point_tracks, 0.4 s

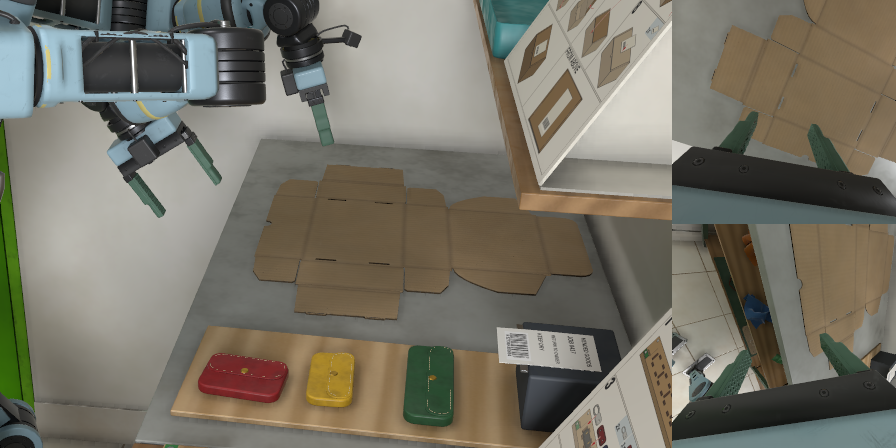R -229 -48 1488, 53 77 35, 85 -46 -27, 96. L -20 -157 1624, 24 87 42, 10 41 -91, 70. Base. Camera 694, 4 -90 -43
0: (137.7, 128.0, 1.446)
1: (154.7, 209.0, 1.504)
2: (216.0, 173.3, 1.473)
10: (304.8, 60.9, 1.573)
11: (325.8, 137.8, 1.583)
12: (320.9, 120.4, 1.665)
base: (0.000, 0.000, 0.000)

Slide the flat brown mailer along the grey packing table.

0: (126.9, 126.9, 1.458)
1: (144.8, 207.5, 1.515)
2: (205.4, 170.4, 1.488)
10: (344.3, 95.8, 1.563)
11: (373.5, 170.3, 1.566)
12: (374.7, 150.4, 1.647)
